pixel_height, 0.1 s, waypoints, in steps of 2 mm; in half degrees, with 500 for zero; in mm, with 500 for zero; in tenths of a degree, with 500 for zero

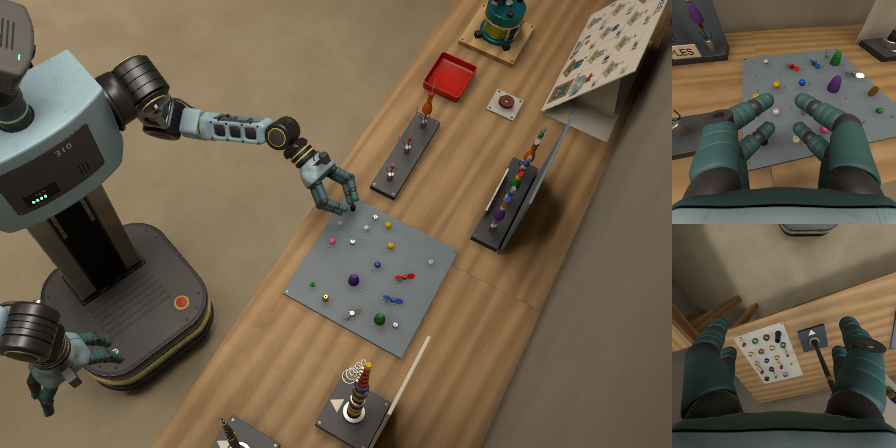R -374 1107 292, 0 100 0, 75 0 66, 112, tips 19 -66 131, 19 66 131, -19 66 131, -19 -66 131. L 86 1376 779, 69 38 -62, -67 0 -74, 21, tips 19 19 131, 19 -18 131, -19 -18 131, -19 19 131. Base. Camera 2239, 4 88 46, 100 -5 0

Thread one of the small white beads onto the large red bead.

R077374566500500500500 L341215418500501500501t500500500i500500500m500500500r500500500 B500500500
